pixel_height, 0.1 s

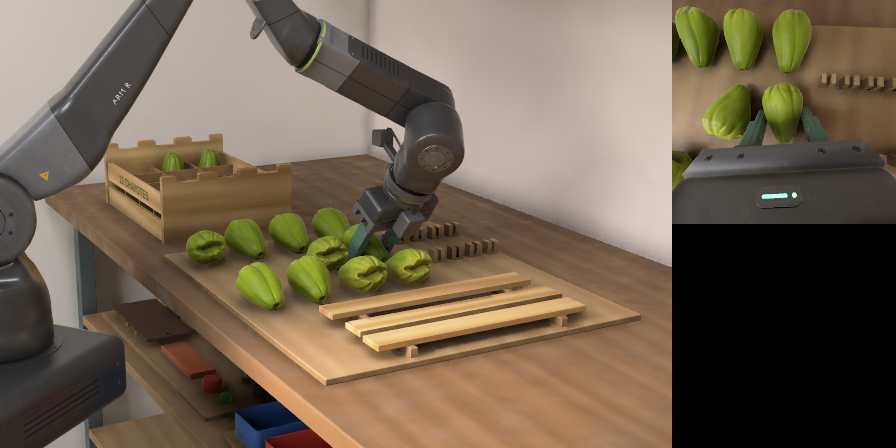R 54 476 1569, -36 81 46, 79 0 61, 50. Camera 505, 0 27 96, 100 -1 0

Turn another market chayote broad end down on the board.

R369243037489500491495
